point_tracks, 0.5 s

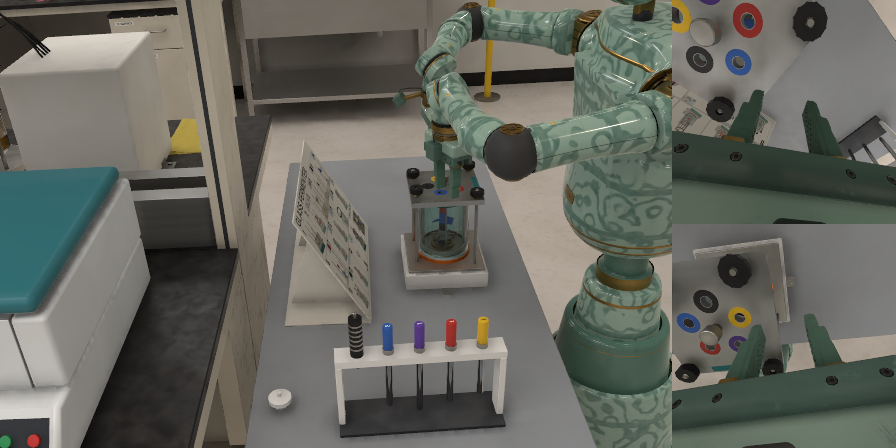R 237 -172 1703, 6 87 50, -11 -49 87, 44. L 239 -78 1542, 6 87 50, 44 42 -79, 44. Base. Camera 982, -6 -87 -50
0: (435.0, 102.6, 1.643)
1: (437.7, 156.1, 1.675)
2: (431.6, 145.2, 1.730)
10: (446.8, 134.9, 1.482)
11: (454.6, 192.4, 1.517)
12: (437.8, 181.0, 1.567)
base: (0.000, 0.000, 0.000)

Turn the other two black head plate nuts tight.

0: (447.0, 102.0, 1.642)
1: (457.6, 153.1, 1.683)
2: (434.8, 147.0, 1.721)
10: (434.0, 133.8, 1.491)
11: (448.3, 187.0, 1.540)
12: (419.2, 184.0, 1.561)
